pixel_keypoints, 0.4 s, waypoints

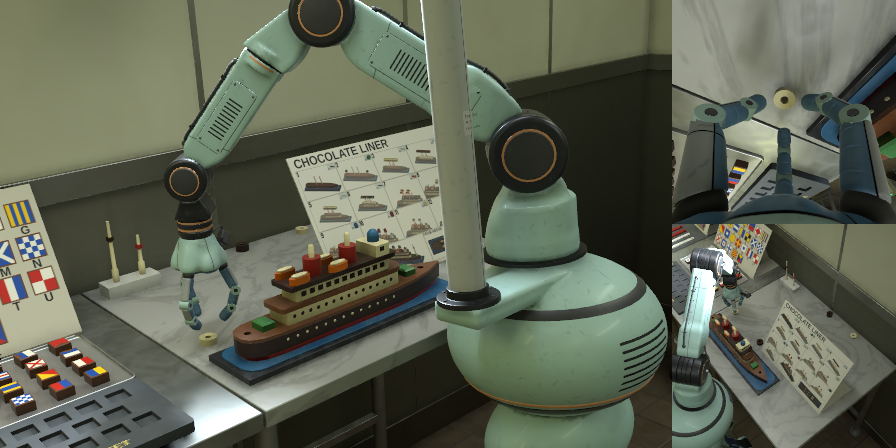R -230 160 1397, 6 95 29, 63 19 -75, 46, tips 0 -31 146, 27 15 146, -27 16 146. Base. Camera 1430, -6 -95 -30

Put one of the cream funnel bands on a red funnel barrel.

R365571509362656510383675507t500500500i500500500m500500500 B500500500
